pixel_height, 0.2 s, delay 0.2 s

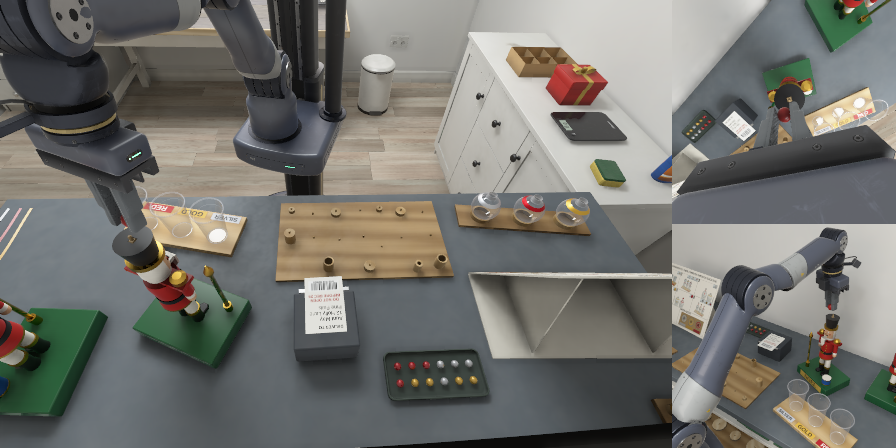R -253 328 254, -6 99 -16, -93 0 36, 19. Base. Camera 667, 3 79 61, 100 -3 0

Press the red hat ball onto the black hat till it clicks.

R118216343500500500481
